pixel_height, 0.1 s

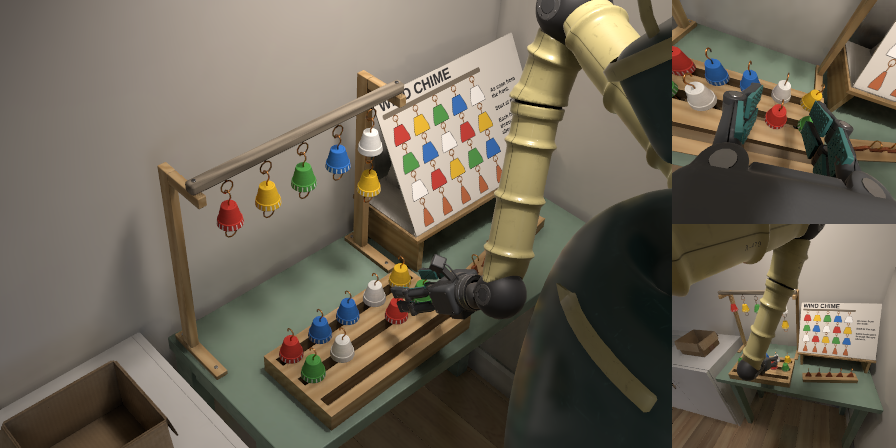R 159 1255 1250, -55 57 61, 74 0 67, 63. Camera 1403, 0 66 75, 100 -1 0

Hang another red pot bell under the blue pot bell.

R407294122499499500500
